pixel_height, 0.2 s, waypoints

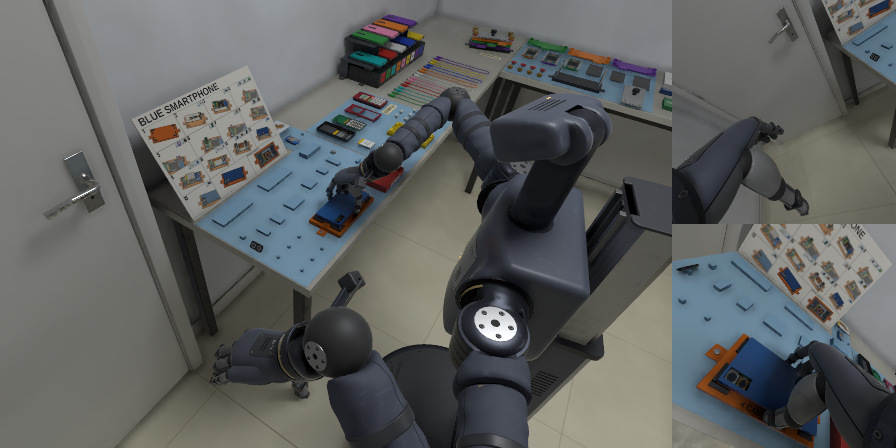R 72 766 881, 1 100 1, -84 0 54, 50, tips 15 3 124, 15 92 126, 6 45 63, -10 43 56, -22 41 51. L -64 581 274, 0 100 0, 93 0 -37, 96, tips 15 12 123, 21 -106 124, 4 -106 125, -13 -107 122, -28 -104 102. Base. Camera 800, 5 69 72, 100 -7 0

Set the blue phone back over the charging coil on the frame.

R343203032500500500485t500512500i500488500m500500500r500500500l501499501 L266375219 B500500500
